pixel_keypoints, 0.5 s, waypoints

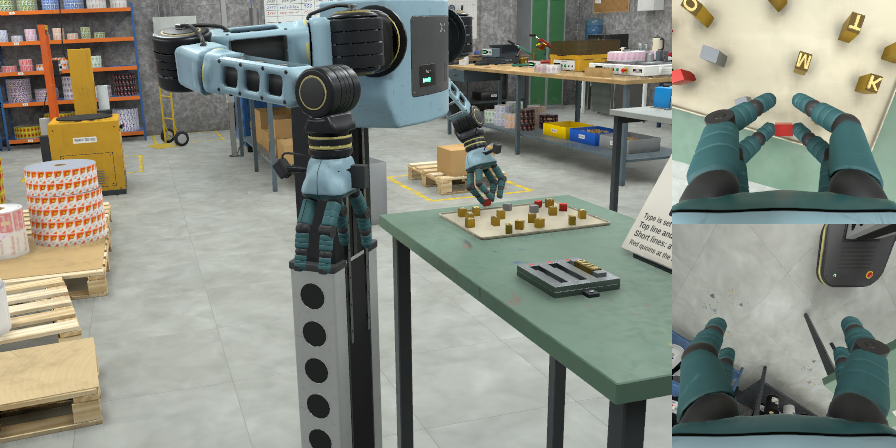R -2 36 1045, 4 97 25, 46 -24 85, 112, tips 19 -66 131, 19 66 131, -19 66 131, -19 -66 131. L 424 -77 2045, 26 96 -12, -85 17 -49, 15, tips 19 16 131, 19 -16 131, -19 -17 131, -19 17 131. Base. Camera 1369, -4 -97 -25

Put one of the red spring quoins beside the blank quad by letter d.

R494411500t500500500i500500500m500500500r500500500 L660385443665452442679449443t500500500i500500500m500507498r500493498 B500500500
